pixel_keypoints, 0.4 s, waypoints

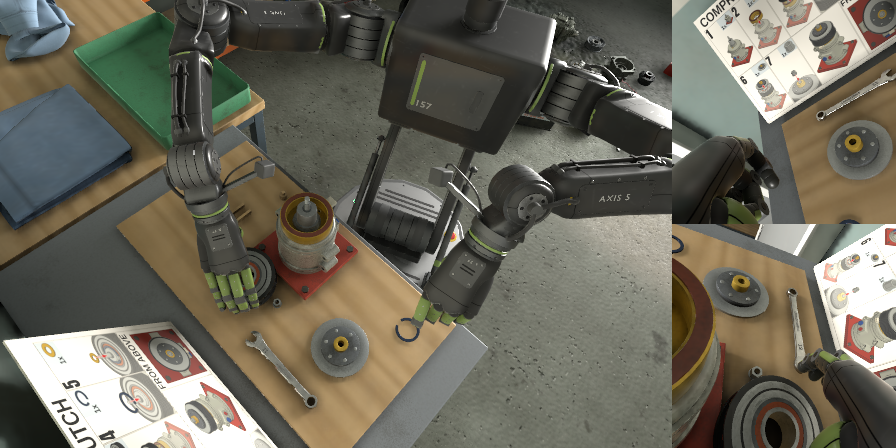R -170 75 792, 0 37 93, 28 89 -36, 96, tips 15 -35 108, 21 128 109, 4 129 110, -12 129 106, -30 123 86. L 149 124 676, -7 51 86, 59 -67 44, 34, tips 16 -13 110, 15 -80 111, 6 -43 75, -10 -40 66, -22 -39 59. Camera 799, 7 -50 -86

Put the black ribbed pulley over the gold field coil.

R394537535403526530416611530t500500500i500500500m500500500r500499499l500500500 L616570499600599498585634502t499501500i500500500m500500500r500500501l500500500
